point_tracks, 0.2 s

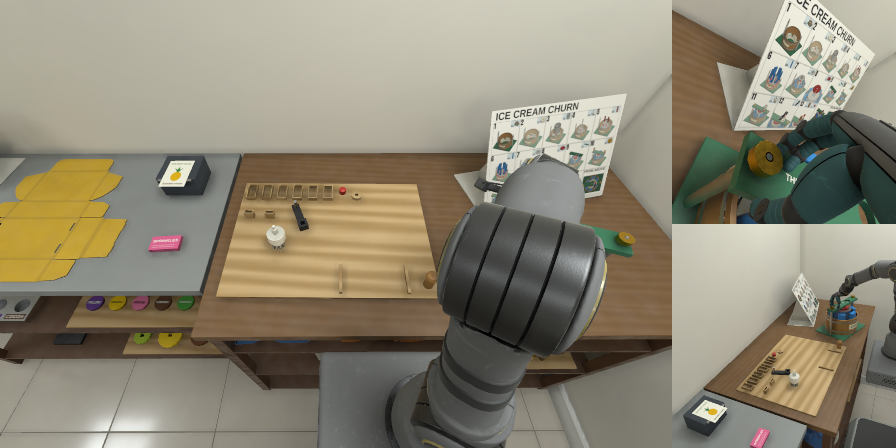R 369 -21 646, 0 61 79, 64 -61 47, 39, tips 14 16 104, 22 70 106, 5 65 105. Base. Head 0 52. Camera 1543, 0 -61 -79
0: (534.4, 171.9, 0.551)
1: (500.1, 221.5, 0.633)
2: (510.1, 205.2, 0.660)
3: (0.014, 0.016, 0.104)
4: (0.022, 0.070, 0.106)
5: (0.005, 0.065, 0.105)
base: (0.000, 0.000, 0.000)
head: (-0.001, 0.909)

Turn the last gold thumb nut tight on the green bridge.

0: (543.2, 164.5, 0.562)
1: (508.9, 213.3, 0.645)
2: (517.5, 199.5, 0.669)
3: (0.013, 0.016, 0.104)
4: (0.020, 0.061, 0.105)
5: (0.005, 0.061, 0.104)
head: (-0.003, 0.908)
